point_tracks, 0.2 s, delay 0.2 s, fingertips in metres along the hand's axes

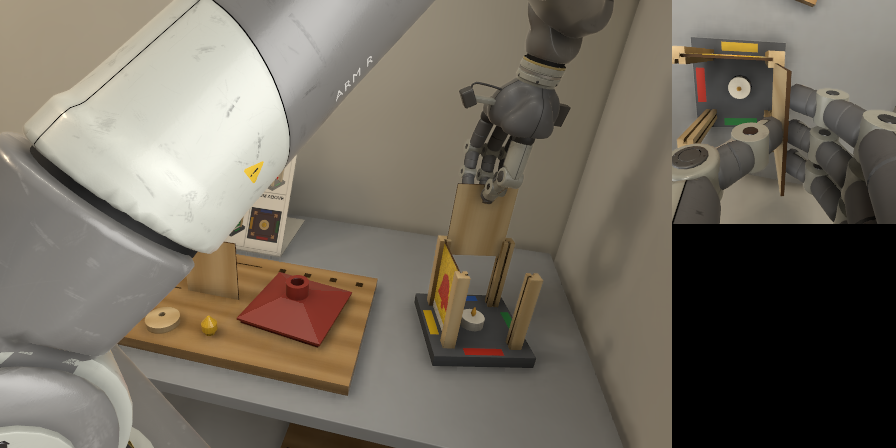R 251 -61 732, -20 81 55, -2 -56 83, 0, tips 0 -11 176, 30 10 178, 0 9 178, -30 9 178. Camera 537, 5 -88 -46
0: (518.6, 117.1, 0.666)
1: (489.6, 188.9, 0.724)
2: (486.0, 182.9, 0.740)
3 thumb: (0.000, -0.011, 0.176)
4 index: (0.030, 0.010, 0.178)
5 middle: (0.000, 0.009, 0.178)
6 ring: (-0.030, 0.009, 0.178)

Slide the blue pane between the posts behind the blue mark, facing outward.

0: (510.6, 152.4, 0.692)
1: (483.0, 219.0, 0.750)
2: (479.6, 212.4, 0.766)
3 thumb: (0.000, 0.012, 0.163)
4 index: (0.030, -0.003, 0.172)
5 middle: (0.000, -0.005, 0.172)
6 ring: (-0.030, -0.004, 0.173)
